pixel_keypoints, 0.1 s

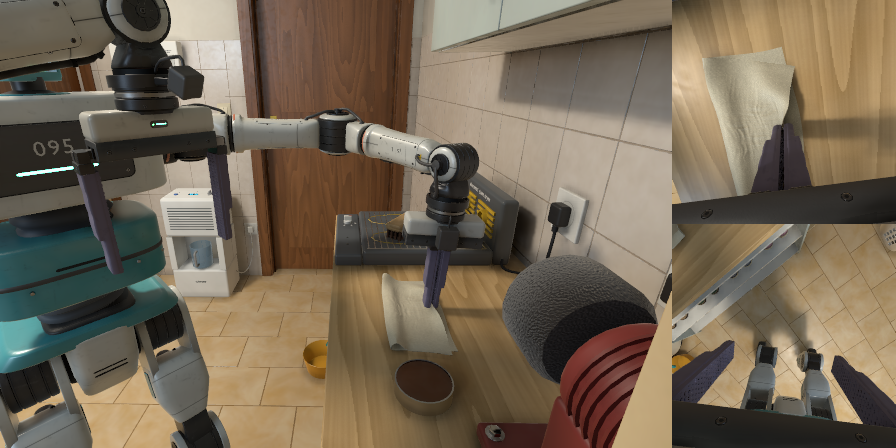R -208 26 470, 1 93 37, -72 26 -64, 128. L 178 141 686, -5 93 37, 100 6 -1, 2. Camera 408, -1 -93 -37

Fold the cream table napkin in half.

R321389501 L603523500598610500589610500
